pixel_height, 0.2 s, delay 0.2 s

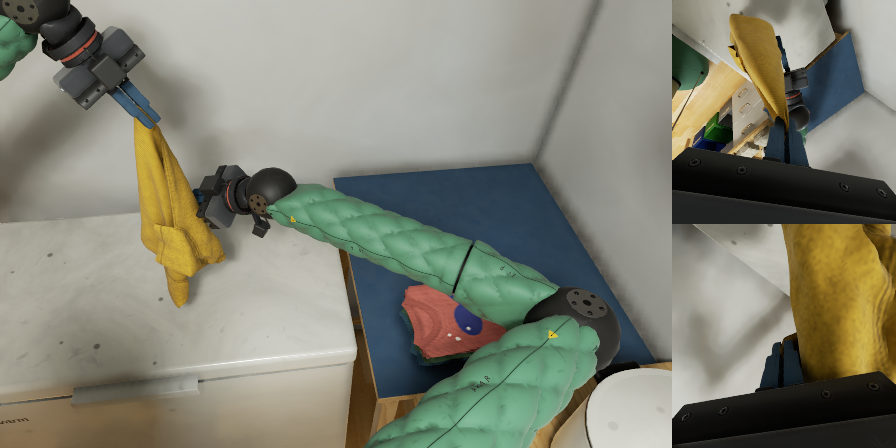R -267 682 706, -84 42 35, -26 25 -93, 3. L -271 451 641, 47 88 6, 65 -38 66, 3. Camera 945, 2 73 69, 100 -3 0

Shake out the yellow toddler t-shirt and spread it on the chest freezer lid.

R187198263499498499498 L148117494500500500497
